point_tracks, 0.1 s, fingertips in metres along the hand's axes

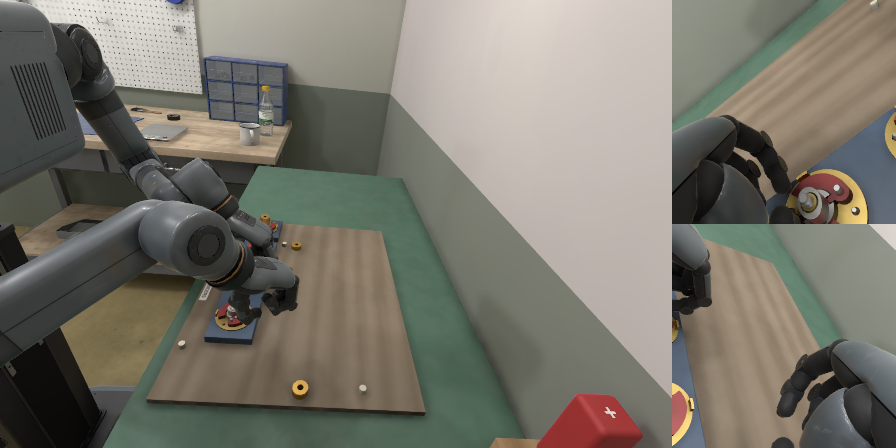R -114 144 531, -9 86 51, 74 -28 61, 7, tips 17 30 108, 25 63 109, 6 44 75, -13 40 67. L -181 99 725, -8 87 49, -100 -7 -5, 1, tips 18 -34 105, 25 -62 109, 6 -43 74, -13 -40 67. Base. Camera 512, 10 -86 -51
0: (263.6, 251.7, 0.470)
1: (257.9, 315.3, 0.522)
2: (272.2, 307.9, 0.539)
3 thumb: (0.017, 0.030, 0.108)
4 index: (0.025, 0.063, 0.109)
5 middle: (0.006, 0.044, 0.075)
6 ring: (-0.013, 0.040, 0.067)
10: (251.3, 220.5, 0.665)
11: (248.7, 267.1, 0.724)
12: (258.4, 267.7, 0.725)
13 thumb: (0.018, -0.034, 0.105)
14 index: (0.025, -0.062, 0.109)
15 middle: (0.006, -0.043, 0.074)
16 ring: (-0.013, -0.040, 0.067)
base: (0.000, 0.000, 0.000)

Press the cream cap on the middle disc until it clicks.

0: (276.1, 256.8, 0.466)
1: (266.9, 320.9, 0.517)
2: (285.2, 312.4, 0.536)
3 thumb: (0.017, 0.026, 0.108)
4 index: (0.026, 0.067, 0.109)
5 middle: (0.006, 0.044, 0.074)
10: (252.0, 217.6, 0.667)
11: (245.7, 264.0, 0.726)
12: (262.8, 265.1, 0.728)
13 thumb: (0.016, -0.018, 0.115)
14 index: (0.025, -0.061, 0.109)
15 middle: (0.006, -0.043, 0.075)
base: (0.000, 0.000, -0.001)
